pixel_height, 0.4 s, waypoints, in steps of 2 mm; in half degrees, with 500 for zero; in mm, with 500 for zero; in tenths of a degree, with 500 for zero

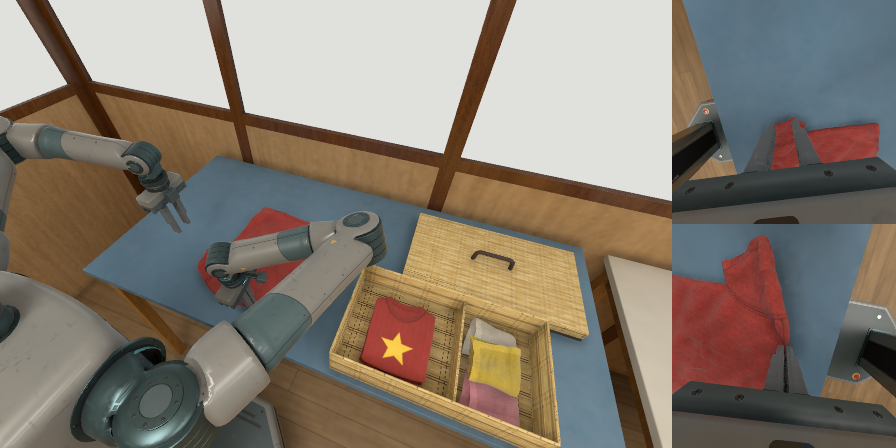R -256 845 470, 5 99 11, -33 12 -94, 3. L -495 715 677, 2 100 3, 38 -4 93, 30. Base. Camera 1658, 1 72 69, 100 -1 0

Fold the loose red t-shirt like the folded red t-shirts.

R249305405501501500507 L180224471500500500500 B500500500
